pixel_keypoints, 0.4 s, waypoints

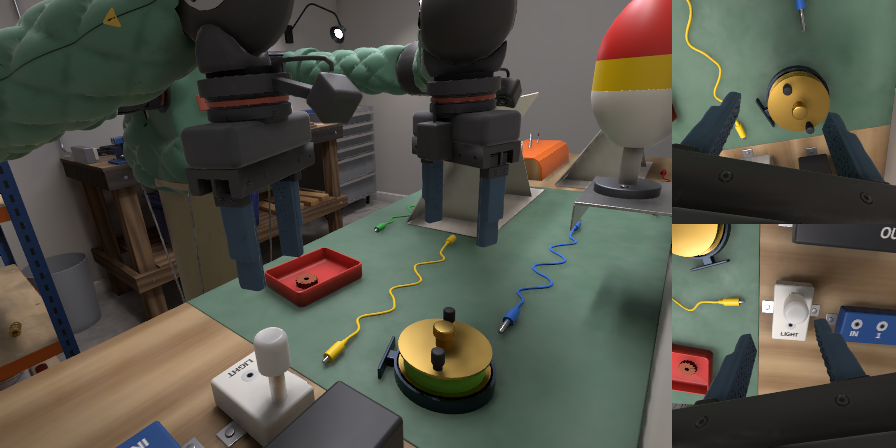R -56 30 336, 8 93 35, -40 35 -85, 55. L 138 -2 426, 8 93 35, 41 29 -87, 77. Base. Camera 1174, -8 -94 -34

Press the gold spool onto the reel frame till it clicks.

done
